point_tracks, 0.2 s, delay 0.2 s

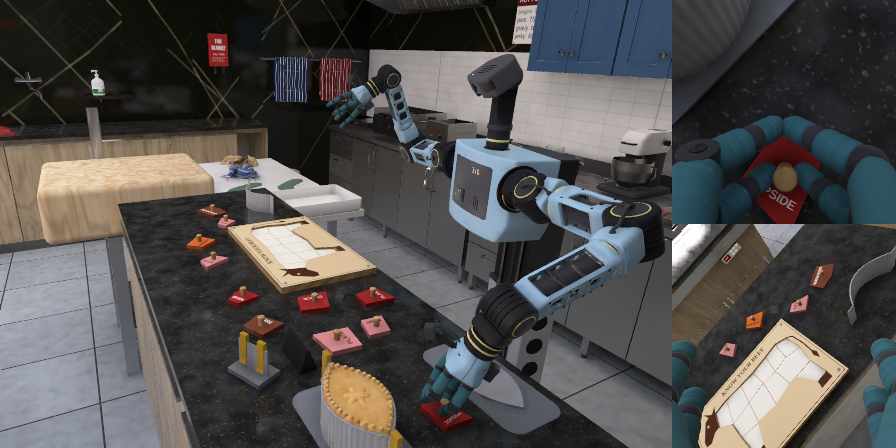R 3 -379 1636, -81 57 10, 21 12 97, 112, tips 19 -66 131, 19 66 131, -19 66 131, -19 -66 131. L 179 311 839, -43 79 44, 33 -32 89, 0, tips 19 6 130, 19 -7 131, -19 -12 131, -19 14 131. Base. Camera 612, 3 -94 -34
0: (364.2, 93.2, 1.623)
1: (331.9, 107.3, 1.572)
2: (339.7, 120.2, 1.700)
3: (0.019, -0.066, 0.131)
4: (0.019, 0.066, 0.131)
5: (-0.019, 0.066, 0.131)
6: (-0.019, -0.066, 0.131)
10: (472.7, 352.5, 0.787)
11: (436.2, 394.0, 0.848)
12: (434.7, 401.2, 0.830)
13: (0.019, 0.006, 0.130)
14: (0.019, -0.007, 0.131)
15: (-0.019, -0.012, 0.131)
16: (-0.019, 0.014, 0.131)
base: (0.000, 0.000, 0.000)

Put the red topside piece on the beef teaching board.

0: (364.2, 93.3, 1.623)
1: (331.9, 107.3, 1.572)
2: (339.7, 120.3, 1.700)
10: (468.4, 330.3, 0.782)
11: (431.3, 374.9, 0.841)
12: (430.6, 382.0, 0.823)
13: (0.019, 0.005, 0.129)
14: (0.019, -0.004, 0.129)
15: (-0.019, -0.007, 0.129)
16: (-0.019, 0.009, 0.129)
